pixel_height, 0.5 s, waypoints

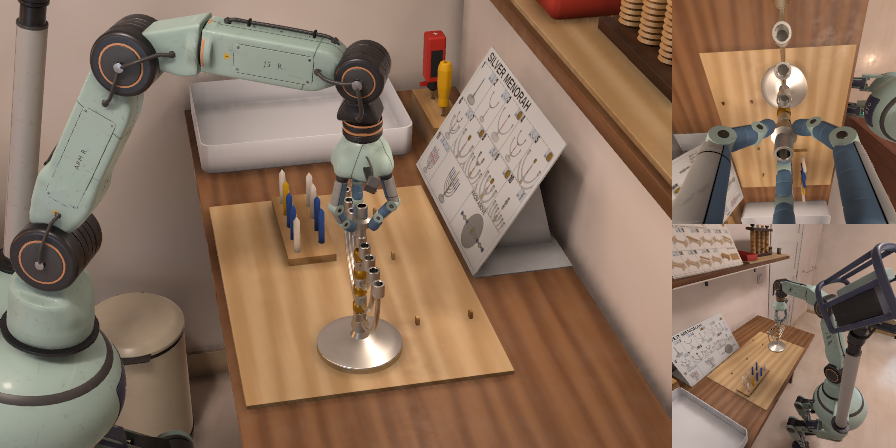R 37 940 1466, 0 100 0, -93 0 37, 23, tips 0 -19 146, 17 10 145, -17 10 146. Base. Camera 1201, 0 54 84, 100 0 0

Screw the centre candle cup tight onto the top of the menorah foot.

R360220258500500500486t500524487i470484480m531482478
